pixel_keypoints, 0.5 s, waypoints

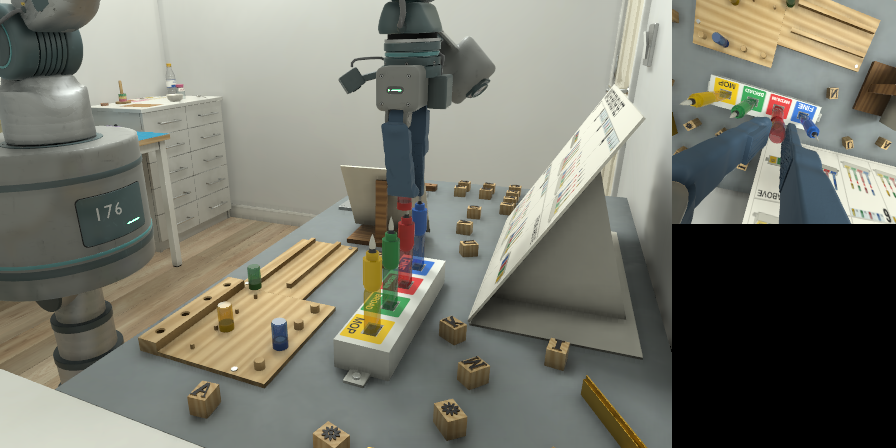R 93 -47 618, 4 93 36, 42 -34 84, 17. Base. Camera 336, -2 -94 -34

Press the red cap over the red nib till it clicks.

R573306503567456509574446497 B500500500
